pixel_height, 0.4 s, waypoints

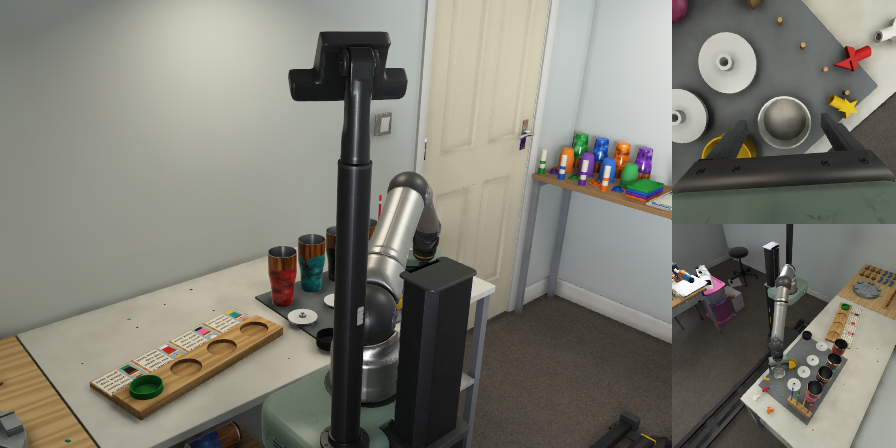R 280 932 1815, -1 96 28, 100 0 2, 98. Base. Camera 986, 1 38 93, 100 -2 0

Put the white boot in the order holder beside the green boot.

R418288038500500500500
